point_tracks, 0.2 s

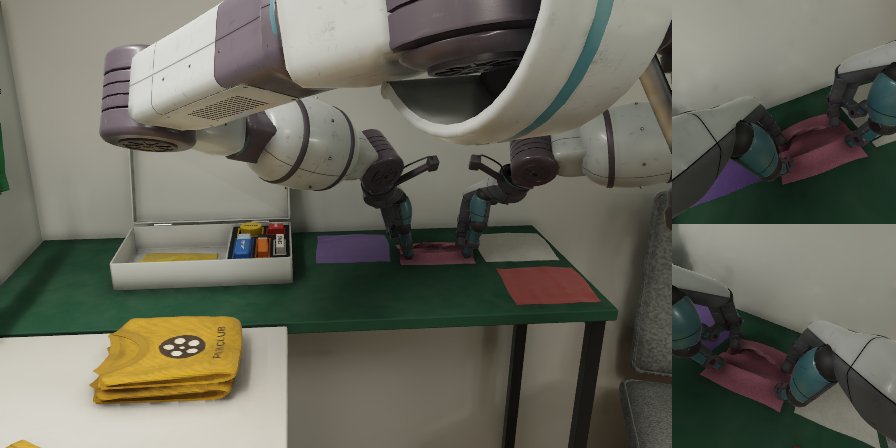R 262 42 1321, -26 92 29, -7 -32 95, 12, tips 21 38 153, 23 86 155, 8 54 93. L 141 46 1313, 29 90 32, 7 31 -95, 11, tips 21 -41 153, 22 -91 155, 8 -54 92. Base. Camera 519, -1 -94 -35
0: (483.6, 188.3, 1.286)
1: (466.3, 246.5, 1.305)
2: (462.3, 241.0, 1.336)
3: (0.021, 0.038, 0.153)
4: (0.023, 0.086, 0.155)
5: (0.008, 0.054, 0.093)
10: (389.5, 191.2, 1.274)
11: (406.3, 248.6, 1.298)
12: (403.6, 243.1, 1.328)
13: (0.021, -0.041, 0.153)
14: (0.022, -0.091, 0.155)
15: (0.008, -0.054, 0.092)
base: (0.000, 0.000, 0.000)

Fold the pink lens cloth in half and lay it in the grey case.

0: (483.4, 189.6, 1.287)
1: (465.8, 247.2, 1.309)
2: (462.6, 243.1, 1.332)
3: (0.021, 0.042, 0.153)
4: (0.024, 0.078, 0.155)
5: (0.009, 0.055, 0.093)
10: (389.3, 192.4, 1.275)
11: (406.0, 249.4, 1.300)
12: (403.7, 244.9, 1.325)
13: (0.021, -0.044, 0.153)
14: (0.022, -0.087, 0.154)
15: (0.008, -0.055, 0.092)
